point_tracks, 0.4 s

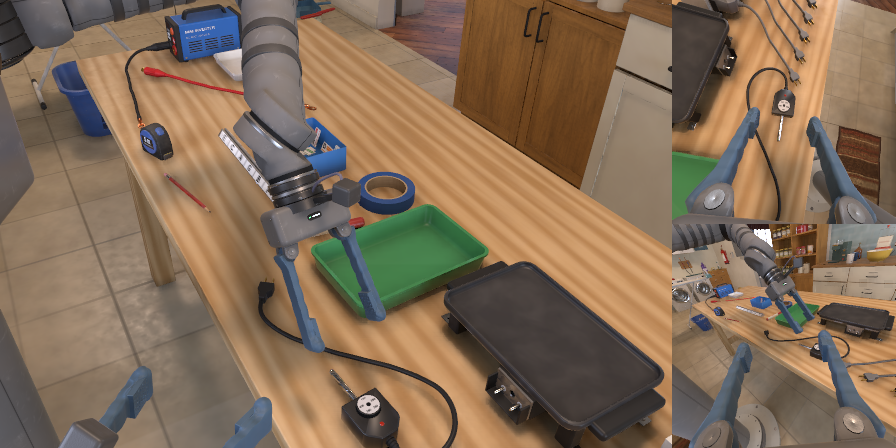R -123 160 556, 31 -35 88, 95 16 -26, 105. L 10 123 767, 33 94 10, -83 34 -45, 76. Camera 688, 0 -80 -60
0: (113.9, 503.4, 0.450)
1: (136.6, 386.2, 0.572)
2: (261.5, 419.6, 0.539)
10: (310.4, 231.4, 0.756)
11: (310.2, 339.0, 0.746)
12: (373.9, 307.2, 0.789)

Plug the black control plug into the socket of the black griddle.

0: (243.9, 471.8, 0.487)
1: (210.1, 401.6, 0.609)
2: (329.2, 398.7, 0.600)
10: (290.0, 165.6, 0.741)
11: (288.7, 274.4, 0.731)
12: (355.0, 246.1, 0.774)
